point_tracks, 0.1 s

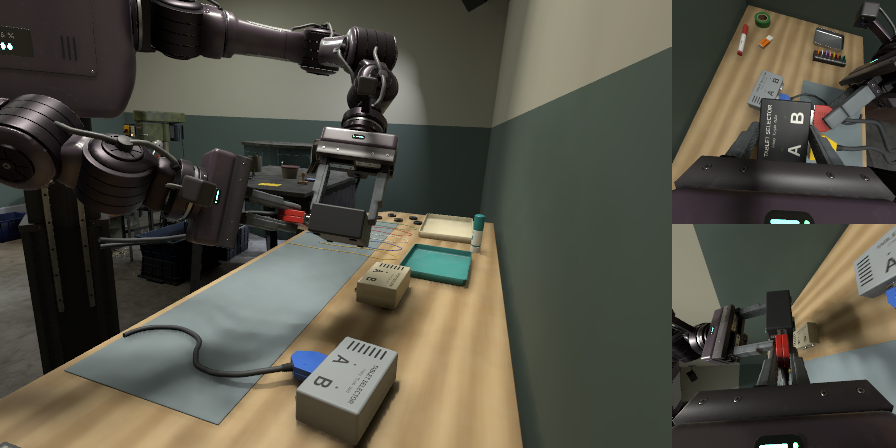R -64 -9 520, 80 21 56, -17 98 -11, 15. L 11 -18 533, -22 91 -36, -97 -16 18, 69. Camera 299, 5 -97 -25
0: (198.3, 194.1, 0.453)
1: (289.8, 203.5, 0.522)
2: (285.0, 228.9, 0.518)
10: (360.1, 138.0, 0.576)
11: (312.2, 204.8, 0.542)
12: (375.1, 214.9, 0.525)

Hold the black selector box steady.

0: (200.5, 194.4, 0.451)
1: (293.0, 196.2, 0.522)
2: (285.4, 236.9, 0.516)
10: (361.2, 137.4, 0.577)
11: (317.9, 205.1, 0.540)
12: (374.2, 213.4, 0.526)
